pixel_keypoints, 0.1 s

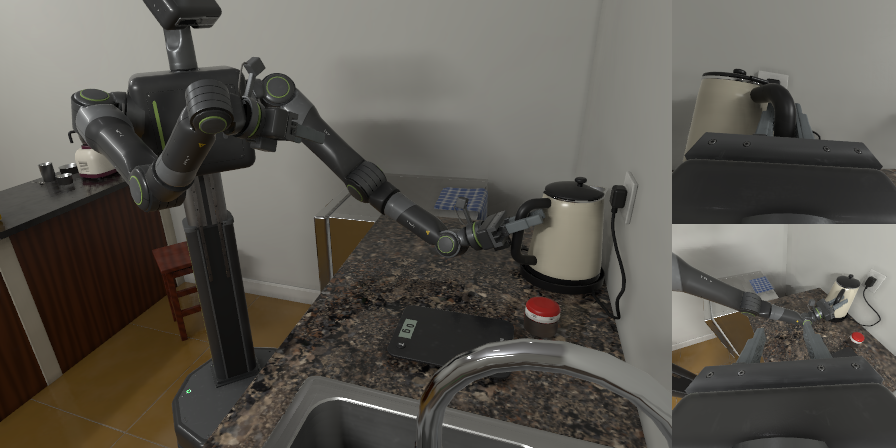R -56 -166 859, 69 9 72, 71 15 -69, 55. L 437 -15 978, 73 -30 -62, -52 35 -78, 23. Camera 580, -6 -91 -40

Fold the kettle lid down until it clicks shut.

R419346499 L646514502695498496699484508
